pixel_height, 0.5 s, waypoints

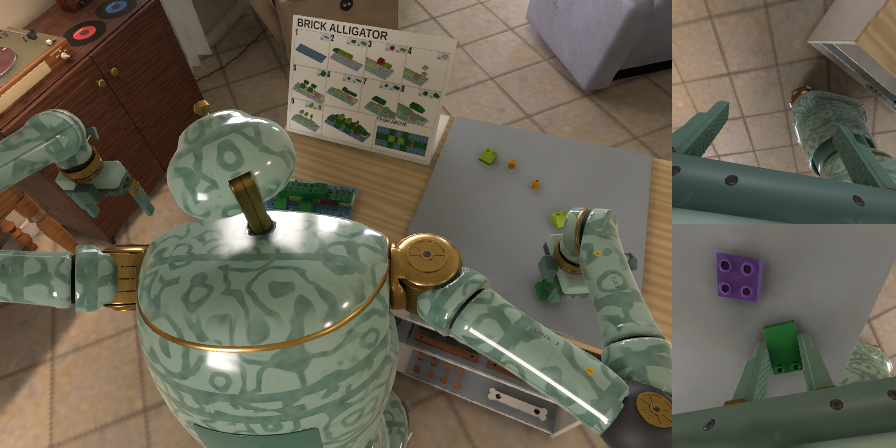R 347 829 382, 1 100 1, 1 1 -100, 30. L -512 661 522, 0 100 0, 100 0 -5, 110. Base. Camera 857, -9 82 56, 99 11 0

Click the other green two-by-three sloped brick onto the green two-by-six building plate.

R553274067500501500470 L120208196 B500500500
